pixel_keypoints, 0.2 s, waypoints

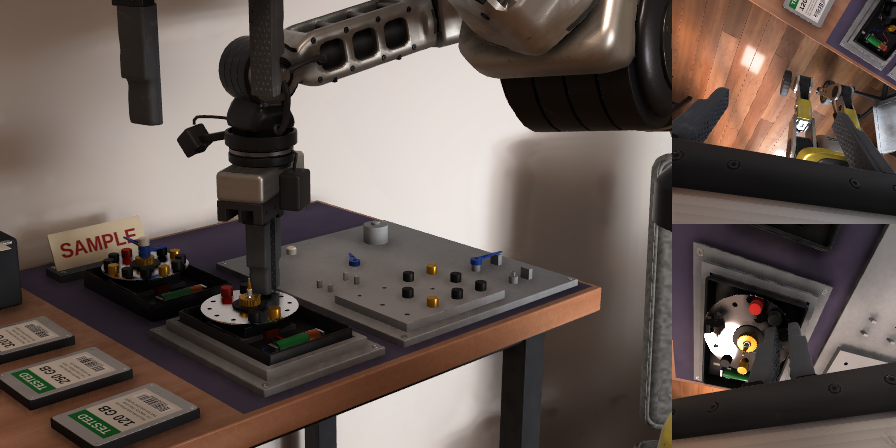R -71 55 1105, 1 96 28, 33 -27 90, 11. L -84 -89 738, 1 96 29, 57 -24 79, 110. Base. Camera 1266, -1 -96 -28

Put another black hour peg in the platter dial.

R425407500419592494437571506 L366089500 B500500500
